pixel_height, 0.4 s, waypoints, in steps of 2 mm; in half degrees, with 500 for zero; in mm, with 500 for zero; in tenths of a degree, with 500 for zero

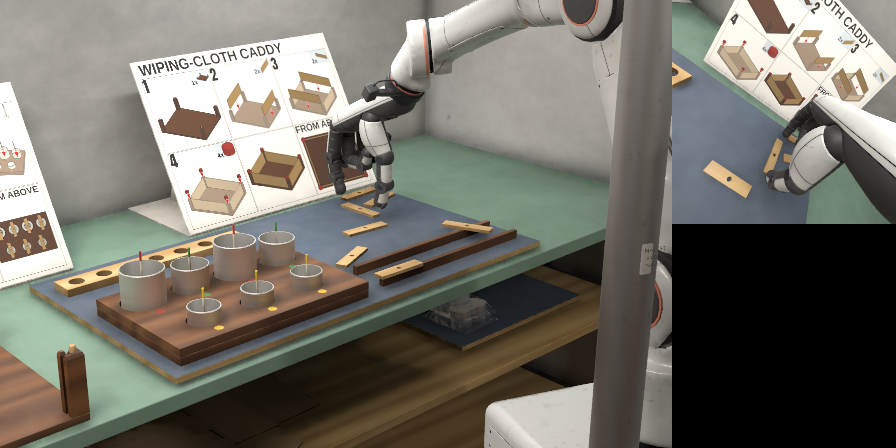R 36 563 1735, 0 100 0, -67 0 74, 49, tips 22 18 176, 22 115 179, 9 62 106, -14 57 94, -30 56 84. Base. Camera 1413, 0 34 94, 100 1 0

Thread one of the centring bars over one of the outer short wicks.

R359198417500500500499t500500500i500499500m500500500r500500500l501500500 B501501500
